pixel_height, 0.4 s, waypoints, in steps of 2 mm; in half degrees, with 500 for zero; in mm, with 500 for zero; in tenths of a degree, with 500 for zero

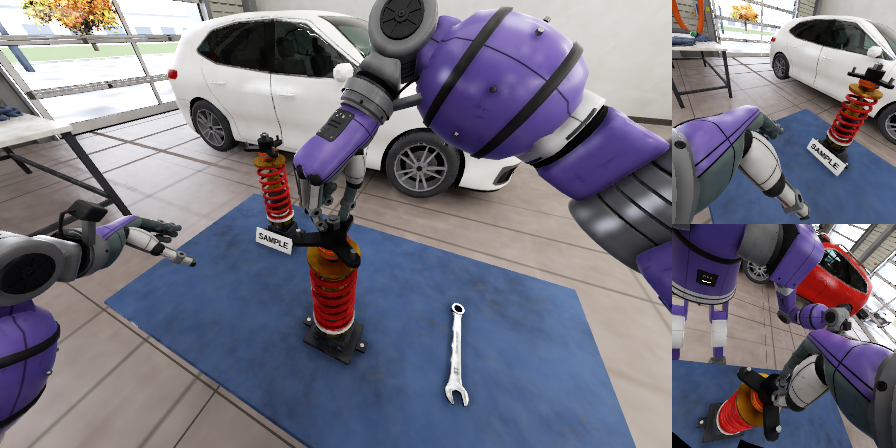R -5 199 248, -1 100 0, -81 0 -59, 10, tips 15 29 124, 15 64 126, 6 43 74, -10 40 66. L -306 316 311, 48 77 42, 66 -1 -75, 96, tips 15 12 123, 21 -105 124, 4 -106 126, -12 -107 122. Base. Camera 1267, 0 65 76, 100 0 0

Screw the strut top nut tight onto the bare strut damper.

R331217534500489500490t501512496i502485495m500500497r500500497 L180243475500500500500t499501500i500499499m500499500 B500500500
